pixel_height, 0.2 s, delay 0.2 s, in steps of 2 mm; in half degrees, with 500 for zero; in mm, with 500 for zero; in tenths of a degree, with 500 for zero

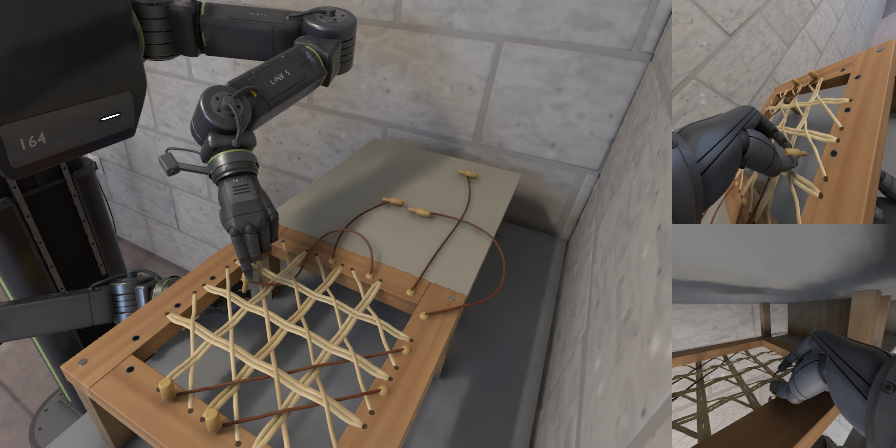R -127 415 409, 57 -61 -55, 82 37 44, 7, tips 12 25 104, 13 54 106, 6 37 63, -8 34 56, -18 33 50. L -103 348 405, 11 98 -17, -38 20 90, 3, tips 13 -27 105, 14 -48 106, 6 -38 53, -8 -36 47, -18 -35 42. Base. Camera 1261, 2 56 83, 100 -3 0

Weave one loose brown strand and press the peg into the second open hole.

R235301423500500500499t500500500i500500499m500500500l500499501 L242287442500500501497t501491497i502509496m500500500r500500500l500500500
